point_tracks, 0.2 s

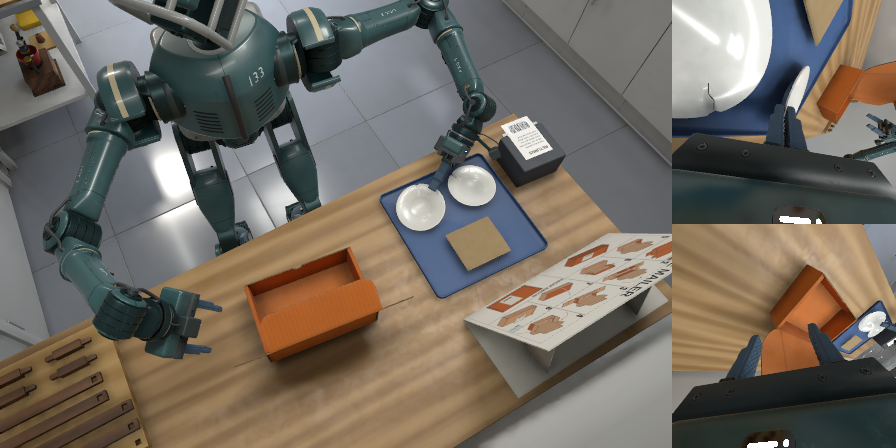R -234 193 948, 42 28 86, 22 -96 20, 65. L 239 -93 1247, -44 85 29, -40 10 -91, 4. Base. Camera 1121, -3 -46 -89
0: (161.5, 320.1, 0.844)
1: (201.6, 350.5, 0.939)
2: (214.1, 304.7, 0.956)
10: (459.0, 140.4, 1.212)
11: (432.5, 184.8, 1.236)
12: (434.7, 184.4, 1.258)
base: (0.000, 0.000, 0.000)

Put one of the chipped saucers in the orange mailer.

0: (161.3, 320.2, 0.844)
1: (201.5, 350.6, 0.939)
2: (214.0, 304.8, 0.956)
10: (462.5, 129.0, 1.171)
11: (435.2, 175.1, 1.197)
12: (437.2, 174.9, 1.216)
